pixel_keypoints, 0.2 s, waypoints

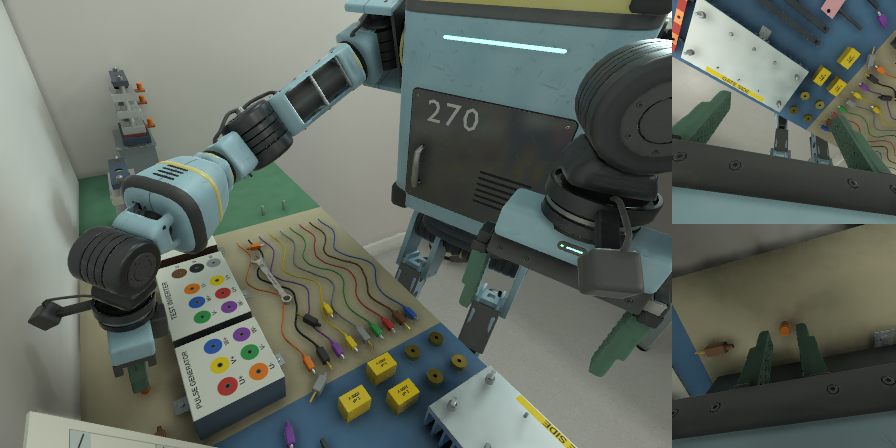R -292 221 514, -16 85 50, -51 -50 70, 27. L 187 96 336, -4 82 56, -78 -38 50, 110. Base. Camera 529, 4 -82 -56

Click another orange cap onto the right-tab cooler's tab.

R296648524308751522304713520 L746494500 B500500500
